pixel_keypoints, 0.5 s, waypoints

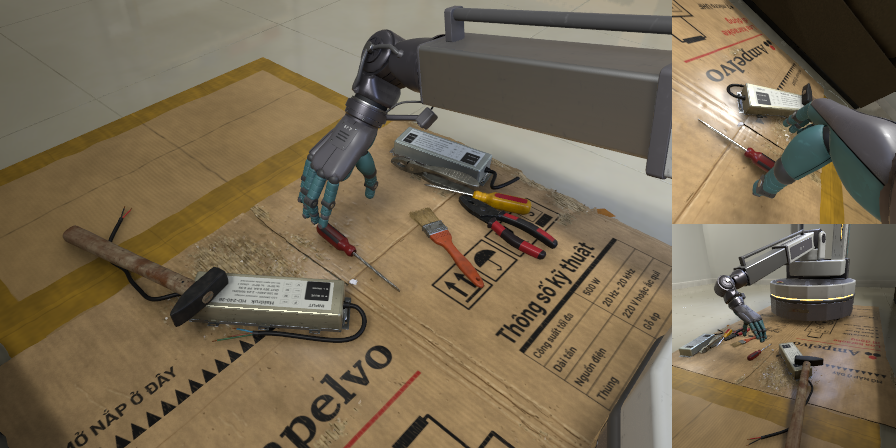R 11 -29 839, 0 73 68, -72 48 -51, 89, tips 21 -8 123, 21 96 121, 4 96 123, -12 99 121, -28 94 102. Camera 655, 0 -73 -68

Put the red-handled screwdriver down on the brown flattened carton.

R506393519527464514482507521t494507500i500495501m500496500r500497499l500497501
